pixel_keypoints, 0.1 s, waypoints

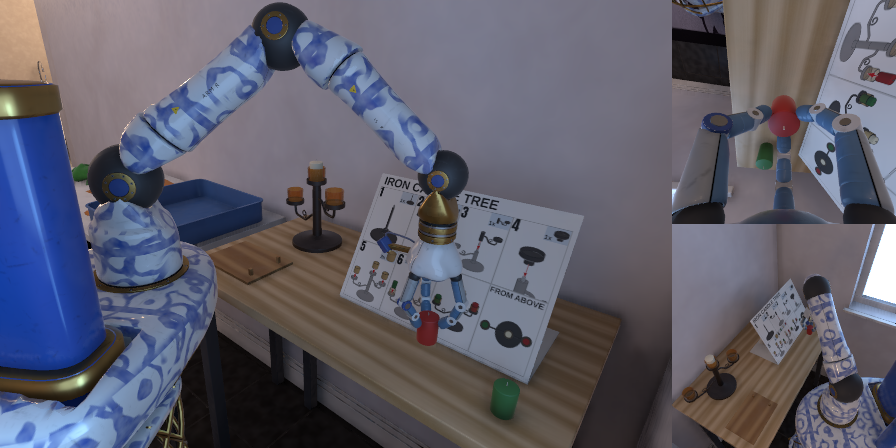R 160 159 717, 0 93 38, 89 -17 43, 33, tips 0 -24 146, 21 12 146, -22 13 146. Base. Camera 511, 1 -93 -37

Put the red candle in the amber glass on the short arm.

R564434589552529589568522578t500508497i489493495m509495496 B500500500
